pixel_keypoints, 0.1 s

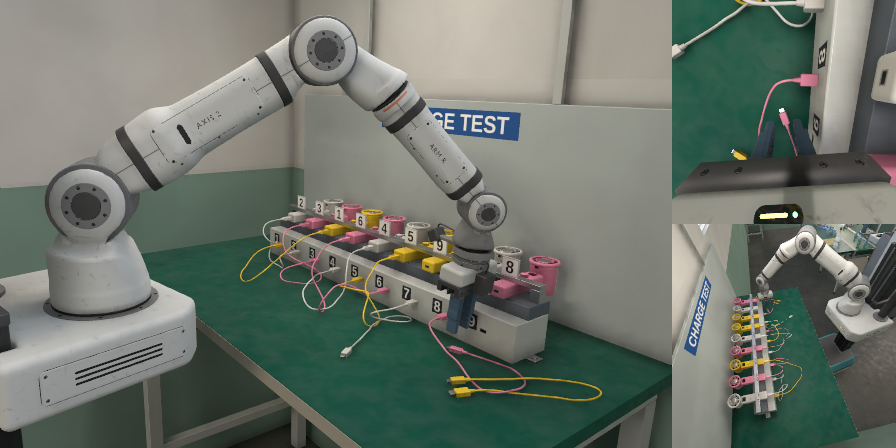R 224 182 1037, -10 94 32, 73 -15 66, 26. Base. Camera 472, 2 -97 -23

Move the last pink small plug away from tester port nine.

R633563505615658500626646505 B500500500
